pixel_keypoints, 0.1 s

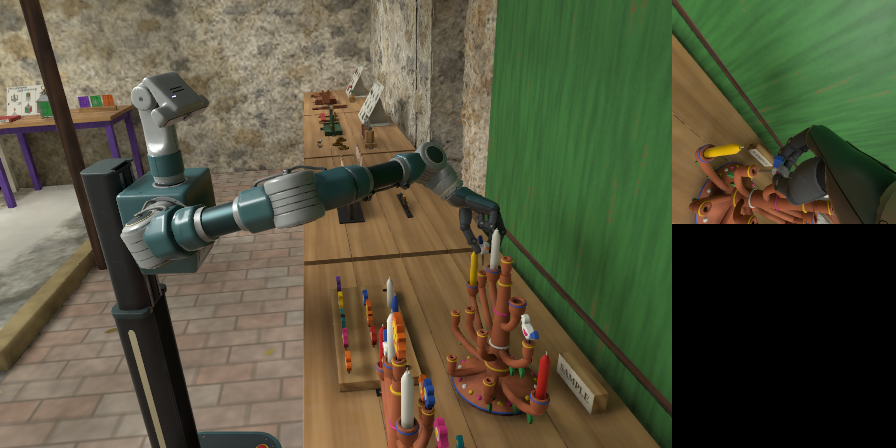R 321 50 1057, 12 99 -3, 99 -12 -1, 9, tips 15 35 124, 24 59 125, 6 59 125, -10 43 55, -22 42 51. Base. Camera 759, -6 -91 -40

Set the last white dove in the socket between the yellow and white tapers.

R639455502642537501651536502t501514495i499492497m499493497r500500500l500500500 B500500500
